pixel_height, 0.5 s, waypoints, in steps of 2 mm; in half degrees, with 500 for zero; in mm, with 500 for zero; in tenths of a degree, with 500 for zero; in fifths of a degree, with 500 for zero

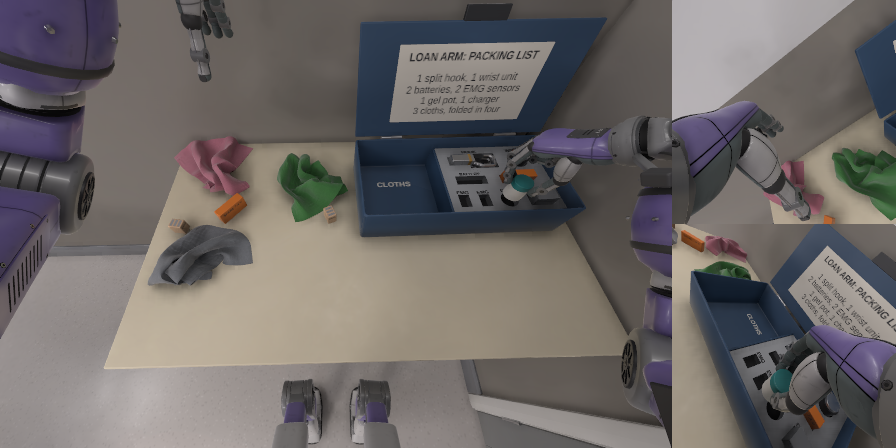R 358 381 309, 0 100 0, -60 0 80, 29, tips 14 25 124, 24 68 126, 6 70 125, -10 42 56. L -174 188 398, 0 100 0, 0 0 -100, 96, tips 15 12 123, 21 -106 124, 4 -106 125, -13 -107 122. Base. Head 0 60. Camera 1284, 0 87 50, 100 0 0

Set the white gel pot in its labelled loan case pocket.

R521187433501500500485t502513497i499493498m500493498r500501500 L213047548
